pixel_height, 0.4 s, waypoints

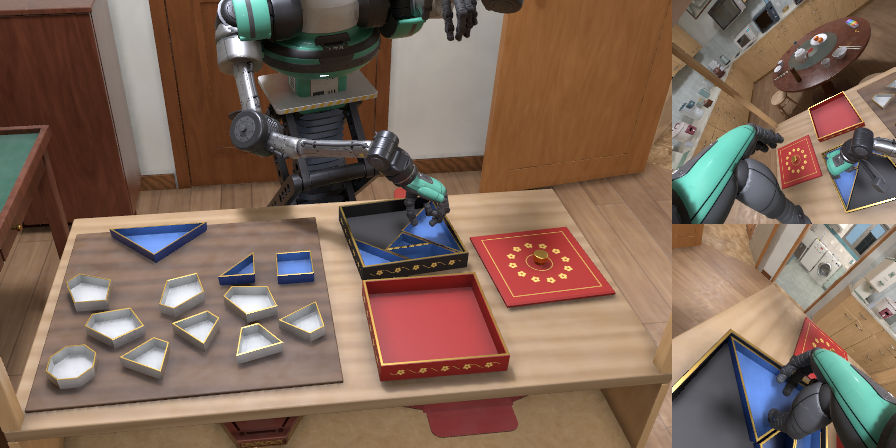R 198 909 1272, 2 100 -2, 99 -1 17, 29, tips 15 22 125, 24 72 126, 6 60 125, -10 40 66, -22 39 60. L 203 491 1351, 0 100 0, -36 0 93, 96, tips 15 12 123, 21 -106 124, 4 -106 125, -13 -107 122, -28 -104 102. Base. Camera 965, 0 59 81, 100 0 0

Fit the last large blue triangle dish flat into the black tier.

R392210083500479501483t500508500i500490500m500501501r500500501l500500499 L438023474 B500500500
